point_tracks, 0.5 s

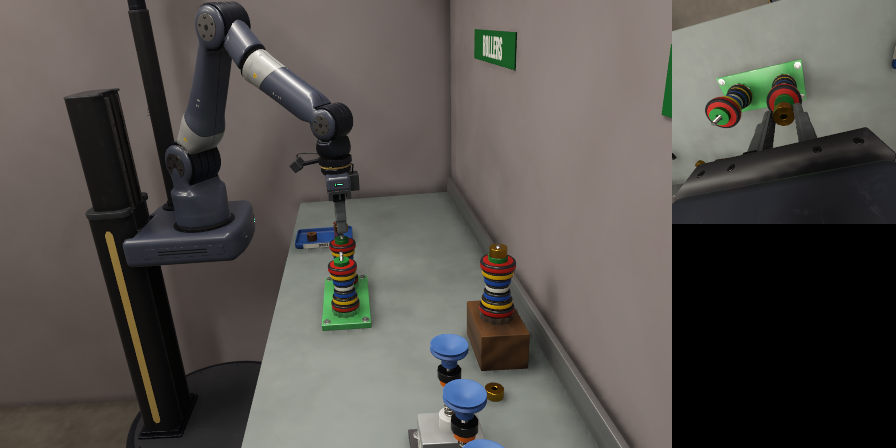R 12 1 1149, 9 93 35, -7 -35 94, 29. Base. Camera 580, -9 -93 -36
0: (335.3, 170.1, 1.107)
1: (341.2, 227.3, 1.127)
2: (339.4, 219.5, 1.172)
base: (0.000, 0.000, 0.000)

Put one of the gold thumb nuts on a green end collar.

0: (335.9, 175.9, 1.111)
1: (341.6, 232.0, 1.135)
2: (340.1, 225.5, 1.173)
